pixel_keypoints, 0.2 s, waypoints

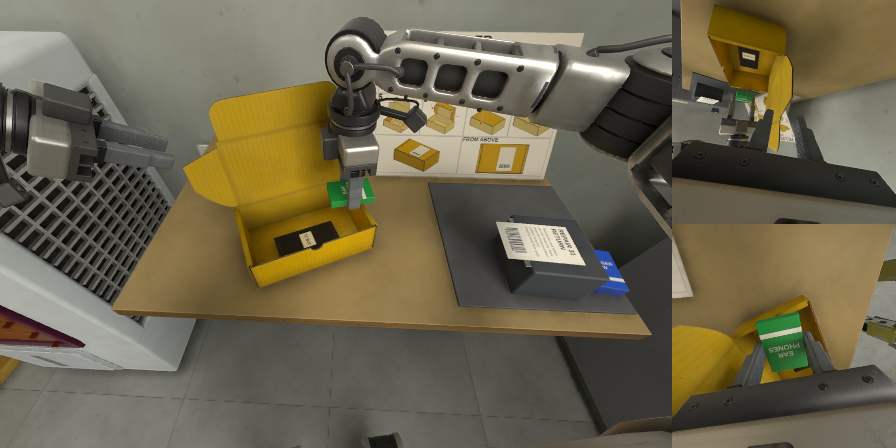R 24 -59 473, 0 65 76, 18 75 -64, 51. L -243 -100 378, 64 3 77, -51 -73 45, 30. Base. Head -6 50. Camera 444, 0 -64 -77

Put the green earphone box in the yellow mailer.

R480365475480441476489480483 L195351501 B500500500 E500500
